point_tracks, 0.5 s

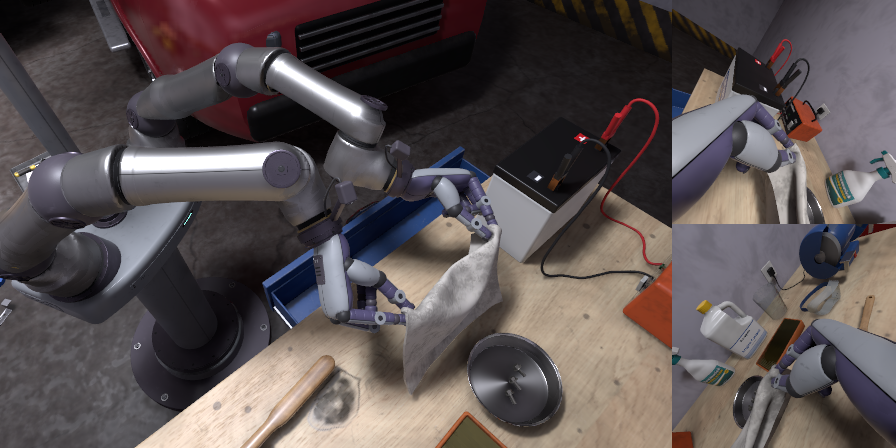R 90 128 600, 86 43 27, -35 89 -28, 0, tips 17 38 138, 23 55 138, 5 32 80, -11 28 71. L 245 6 690, 57 79 -23, -78 44 -45, 0, tips 17 -40 138, 23 -56 138, 6 -32 81, -11 -28 70. Camera 1654, -2 -60 -80
0: (324.6, 281.4, 0.568)
1: (401.4, 307.9, 0.603)
2: (397.0, 321.5, 0.597)
3: (0.017, 0.038, 0.138)
4: (0.023, 0.055, 0.138)
5: (0.005, 0.032, 0.080)
6: (-0.011, 0.028, 0.071)
10: (439.9, 170.2, 0.718)
11: (483.0, 229.3, 0.686)
12: (490.7, 223.9, 0.695)
13: (0.017, -0.040, 0.138)
14: (0.023, -0.056, 0.138)
15: (0.006, -0.032, 0.081)
16: (-0.011, -0.028, 0.070)

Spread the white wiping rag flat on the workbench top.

0: (286.4, 262.9, 0.664)
1: (351.7, 289.1, 0.706)
2: (346.9, 300.4, 0.701)
3: (0.018, 0.060, 0.130)
4: (0.021, 0.036, 0.130)
5: (0.005, 0.032, 0.079)
10: (398.6, 164.5, 0.804)
11: (427.6, 222.1, 0.788)
12: (434.6, 218.0, 0.799)
13: (0.018, -0.060, 0.130)
14: (0.021, -0.038, 0.130)
15: (0.005, -0.032, 0.079)
